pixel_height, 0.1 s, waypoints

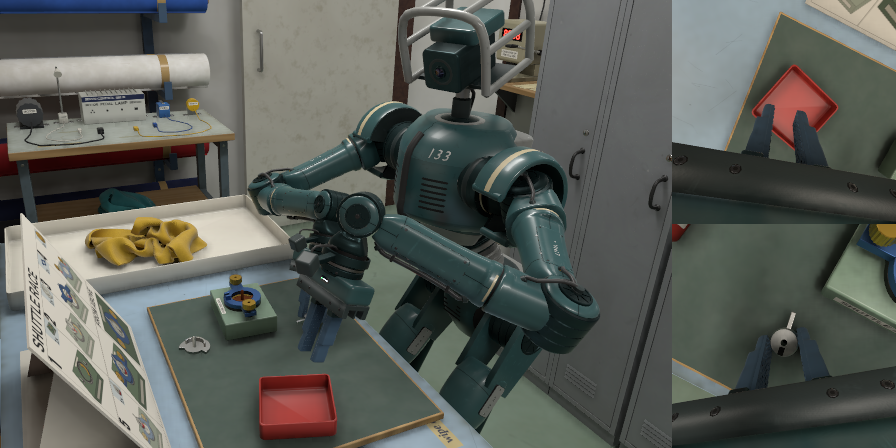R -26 615 1008, -17 92 -37, -89 2 45, 30. L -17 511 743, -30 93 -22, -60 -1 80, 22. Base. Camera 659, 1 39 92, 100 -3 0

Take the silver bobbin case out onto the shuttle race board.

R311315038500500500516 L312347148500500500500 B499500500
